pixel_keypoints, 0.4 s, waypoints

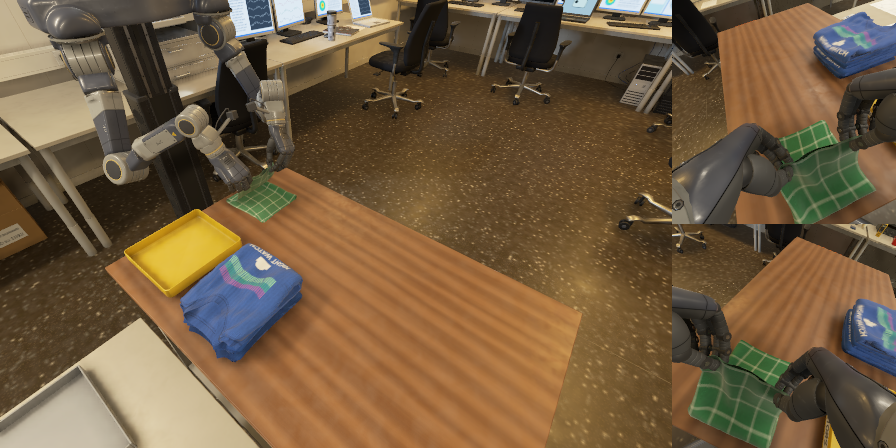R -288 -130 1033, -2 39 92, 75 62 -25, 0, tips 15 38 124, 21 54 125, 5 51 126, -12 47 121, -28 49 109. L -216 -190 1100, -44 73 52, -74 -62 25, 0, tips 15 -42 123, 22 -55 125, 4 -54 125, -13 -49 122, -28 -52 109. Base. Camera 1514, 1 -73 -68

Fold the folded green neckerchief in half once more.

R405419502411444503415450504t501507498i500497498m500496498r500500500l500500500 L454380503437420503441426504t501488495i499509497m500504498r500500500l500500500 B500500500
